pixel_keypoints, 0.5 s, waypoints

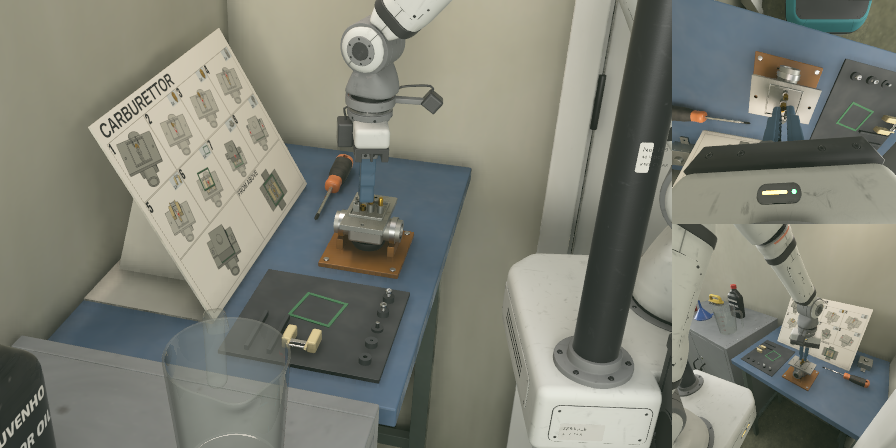R 44 -48 1303, -2 87 49, 5 50 -87, 7. Base. Camera 699, 2 -87 -49

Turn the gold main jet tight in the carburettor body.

R535336505538445500526449511 B500500500
